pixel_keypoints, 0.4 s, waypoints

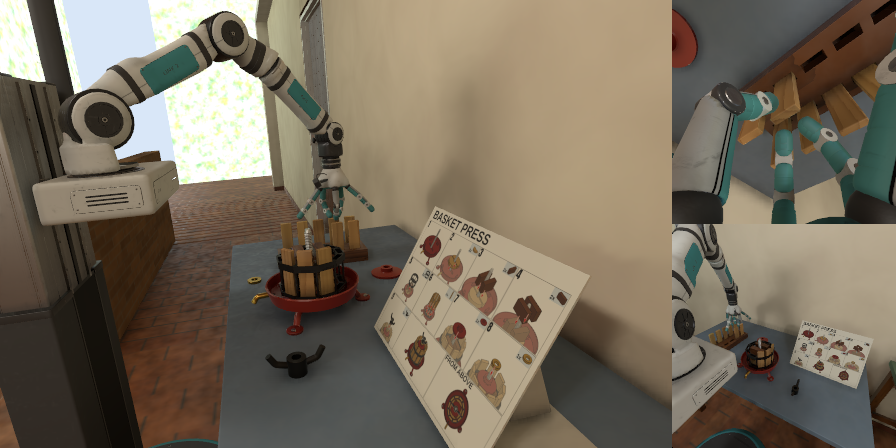R -3 -31 1319, 7 97 25, -15 -23 96, 28, tips 0 -22 146, 113 -37 129, 13 18 147, -13 17 146, -112 -37 129. Base. Camera 470, -7 -96 -26

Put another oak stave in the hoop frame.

R496429508501487506498481512t500499500i500500500m499499499r500499500l500501500 B500500500
